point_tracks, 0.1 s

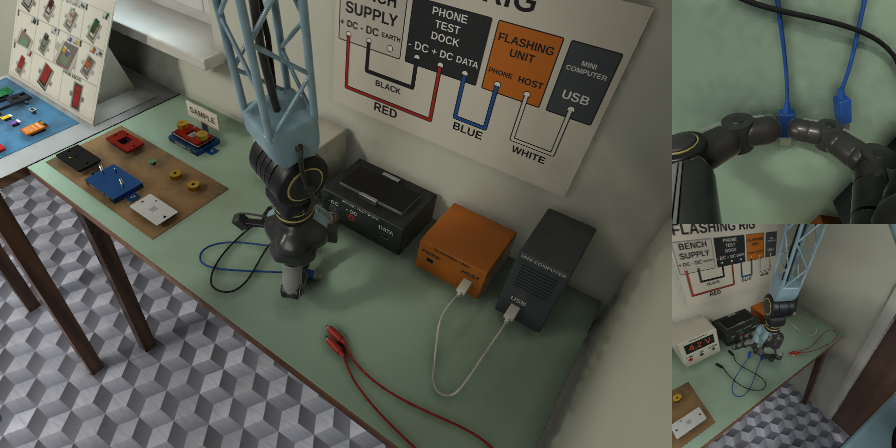R -60 86 858, 1 59 81, 20 -79 58, 5, tips 0 -15 157, 30 123 158, 0 13 160, -30 124 158. Camera 676, 3 -72 -69
0: (296.8, 232.7, 0.762)
1: (300.2, 276.9, 0.851)
2: (303.4, 265.3, 0.865)
3: (0.000, -0.015, 0.157)
4: (0.030, 0.123, 0.158)
5: (0.000, 0.013, 0.160)
6: (-0.030, 0.124, 0.158)

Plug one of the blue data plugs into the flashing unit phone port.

0: (296.6, 233.7, 0.763)
1: (299.9, 278.1, 0.852)
2: (303.3, 265.8, 0.867)
4: (0.030, 0.125, 0.157)
5: (0.000, 0.014, 0.160)
6: (-0.030, 0.125, 0.157)
